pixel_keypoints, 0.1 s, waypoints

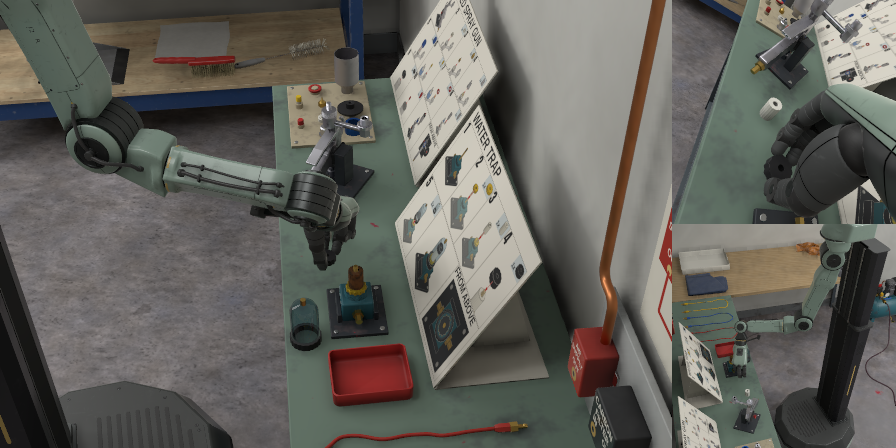R -17 53 1737, 2 76 65, 27 -63 73, 26, tips 20 33 148, 30 78 150, 7 79 150, -14 52 67. Camera 1226, -3 -76 -65

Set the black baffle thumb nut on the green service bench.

R487473505486557508493542502t501512497i499496499m501494497r500500500
